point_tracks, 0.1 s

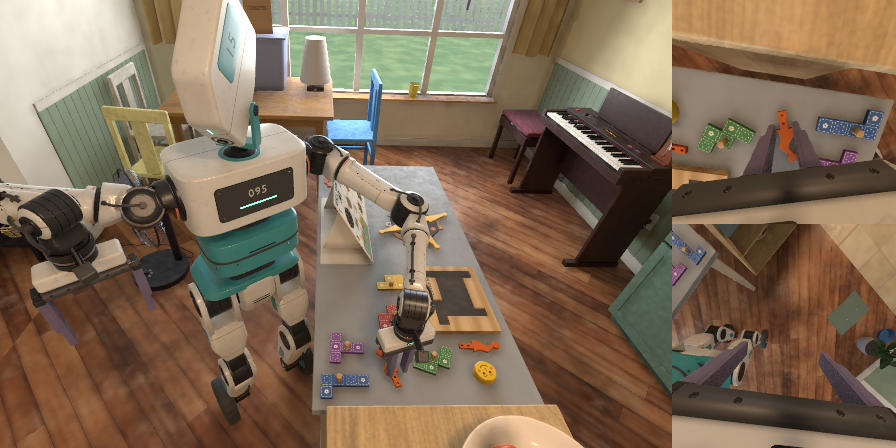R -438 187 699, -3 78 62, -81 35 -48, 128. L 158 375 924, -3 78 63, -95 17 -26, 30. Base. Camera 917, 3 -78 -62
0: (87.2, 276.1, 0.624)
1: (151.4, 301.2, 0.734)
2: (67.6, 337.0, 0.663)
10: (403.0, 341.2, 0.849)
11: (387.2, 370.2, 0.917)
12: (404.5, 364.9, 0.930)
base: (0.000, 0.000, 0.000)

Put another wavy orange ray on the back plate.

0: (87.1, 276.2, 0.624)
1: (151.4, 301.2, 0.734)
2: (67.6, 337.1, 0.663)
10: (403.6, 342.7, 0.853)
11: (387.9, 371.5, 0.922)
12: (405.1, 366.2, 0.935)
